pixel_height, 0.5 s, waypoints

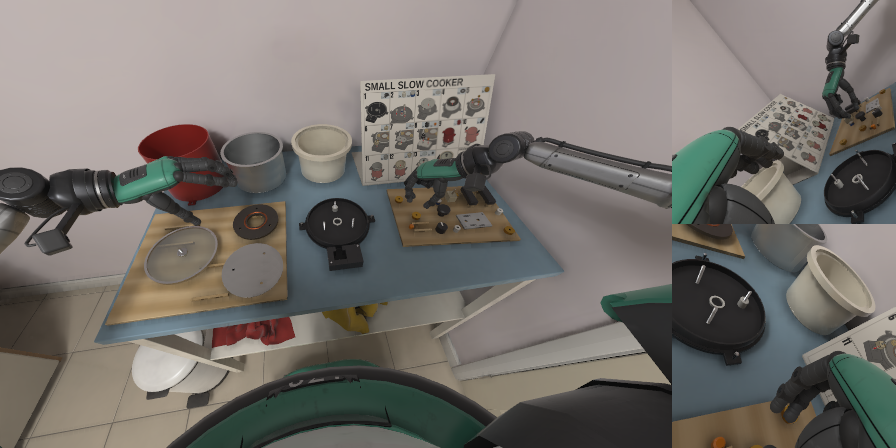R 222 420 412, -1 100 1, -78 -2 62, 27, tips 15 26 124, 24 68 126, 6 68 125, -10 40 66, -21 39 60. L -242 322 309, 52 81 28, -71 59 -38, 96, tips 15 12 123, 21 -106 124, 4 -106 125, -13 -107 122, -28 -104 102. Base. Head -9 48. Camera 514, 1 79 62, 100 -1 0

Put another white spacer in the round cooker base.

R472205096499544499499t500500500m500499500r500500500l500500500 L211200192
